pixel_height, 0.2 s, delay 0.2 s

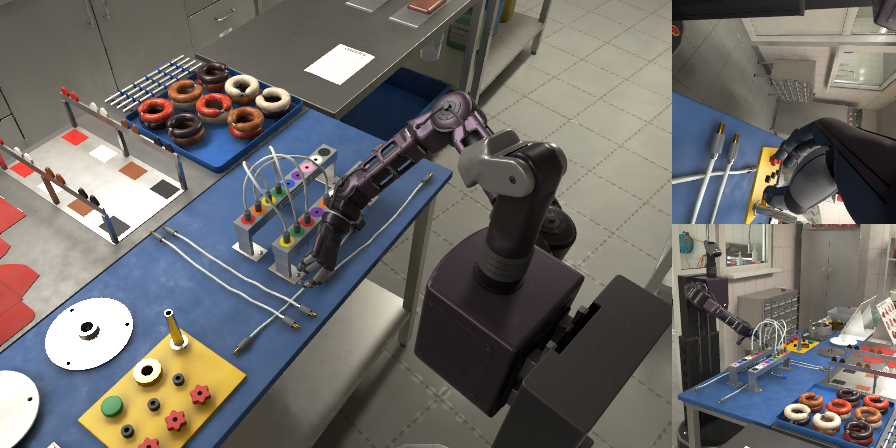R -66 969 761, -74 65 -18, 20 -5 -98, 29, tips 12 19 104, 20 60 105, 5 60 105, -8 34 55, -18 33 50. Base. Camera 1077, 0 73 68, 100 0 0

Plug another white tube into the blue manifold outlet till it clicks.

R291289082506502488499t500500500i500500500m500500501r500500500l501500500 B500500500
